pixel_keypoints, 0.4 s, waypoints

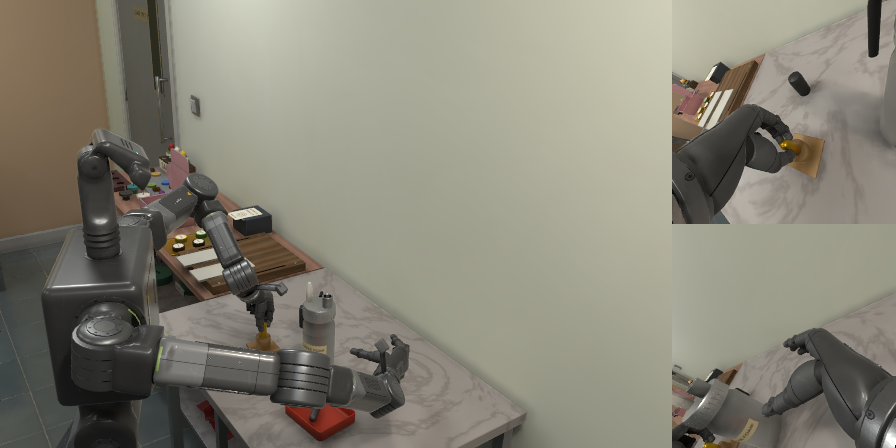R 95 292 1575, -48 -18 86, 87 -17 46, 96, tips 15 -10 123, 21 102 125, 4 104 126, -12 104 122, -28 103 103. L -198 273 1775, -3 92 39, -26 37 -89, 12, tips 16 -34 124, 24 -61 125, 7 -60 126, -10 -40 64, -21 -39 58. Base. Camera 1021, 2 -92 -39

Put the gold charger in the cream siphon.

R567707500t500499500i500502500m500501500r500500500l500499501 L427551483426614486430609480t500490497i499505499m499506498r500500496l501500497 B500500500
